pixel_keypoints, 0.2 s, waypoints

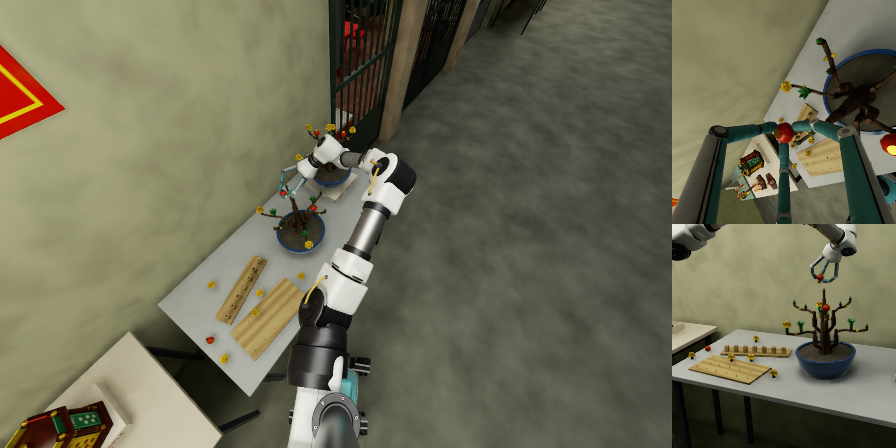R -229 -138 1066, -69 52 51, 68 70 21, 26, tips 0 -18 199, 17 10 199, -18 10 199. Base. Head -83 58. Camera 1256, 0 -53 -85

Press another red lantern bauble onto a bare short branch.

R466416553446436546451442548t500505498i491496498m509495497 B500500500 E500500
